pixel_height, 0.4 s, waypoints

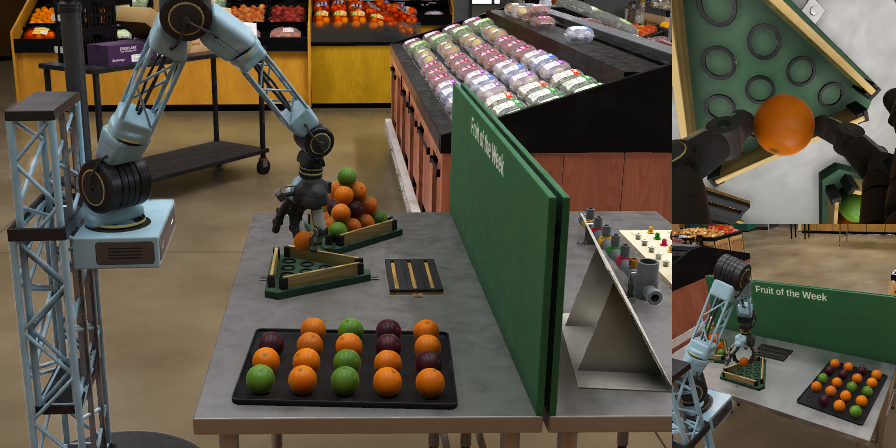R -84 740 2375, -10 99 14, -57 -17 81, 51, tips 0 -38 176, 30 95 176, 0 36 178, -30 95 176. Base. Camera 845, 0 28 96, 100 1 0

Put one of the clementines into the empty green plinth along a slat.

R306247068501499501486t500506499i500500500m500491498r500500500 B500500500
